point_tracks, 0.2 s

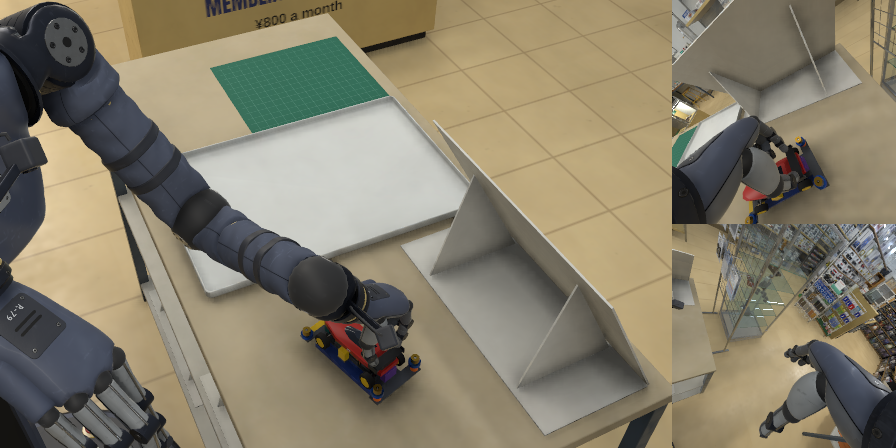R -190 149 623, 0 71 70, 90 30 -30, 96, tips 15 -12 123, 21 106 124, 4 106 125, -13 107 122, -28 104 102. L 73 178 1134, 4 74 67, -74 47 -48, 21, tips 15 -20 124, 15 -68 126, 6 -44 74, -10 -40 66, -21 -38 59. Base. Camera 1010, 0 -71 -70
0: (56.0, 315.8, 0.539)
1: (35.1, 385.7, 0.640)
2: (155.0, 440.5, 0.605)
3: (0.015, -0.012, 0.123)
4: (0.021, 0.106, 0.124)
5: (0.004, 0.106, 0.125)
6: (-0.013, 0.107, 0.122)
7: (-0.028, 0.104, 0.102)
10: (386.1, 289.6, 1.054)
11: (375.5, 354.7, 1.124)
12: (395.6, 339.1, 1.144)
13: (0.015, -0.020, 0.124)
14: (0.015, -0.068, 0.126)
15: (0.006, -0.044, 0.074)
16: (-0.010, -0.040, 0.066)
17: (-0.021, -0.038, 0.059)
base: (0.000, 0.000, 0.000)

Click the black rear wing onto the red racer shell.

0: (55.4, 315.6, 0.539)
1: (34.6, 385.5, 0.640)
2: (154.5, 440.3, 0.605)
10: (389.1, 292.3, 1.050)
11: (376.7, 353.9, 1.126)
12: (393.8, 340.7, 1.142)
13: (0.015, -0.025, 0.124)
14: (0.015, -0.063, 0.126)
16: (-0.010, -0.040, 0.067)
17: (-0.021, -0.039, 0.059)
base: (0.000, 0.000, -0.001)
